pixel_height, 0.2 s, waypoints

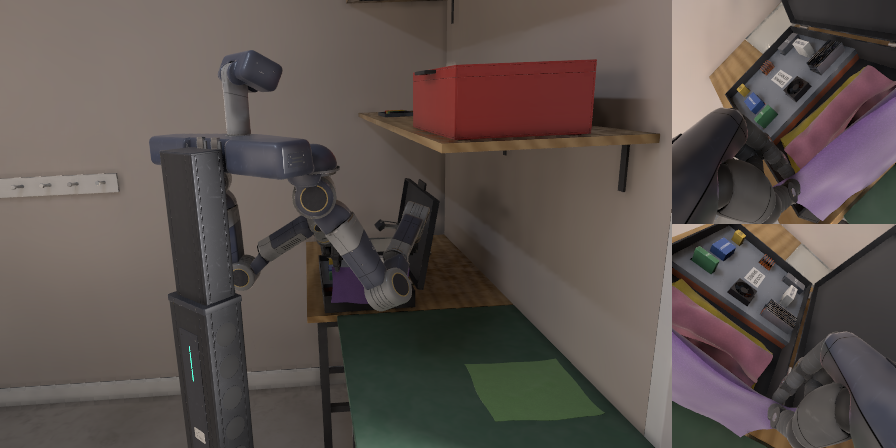R 192 552 1597, -2 100 8, -5 -8 100, 0, tips 16 40 123, 17 54 124, 7 45 63, -10 43 56, -22 41 51. L -17 552 1601, 5 100 7, -21 8 -97, 0, tips 16 -40 123, 17 -55 124, 7 -45 63, -10 -43 56, -22 -42 51. Base. Camera 721, -1 25 97, 100 4 0

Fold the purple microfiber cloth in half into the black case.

R400266157499496500500t500506498i501494498m500499501r500500500l501500500 L337269157499495500500t500494498i500505499m500500500r499500500l500500500 B500500500
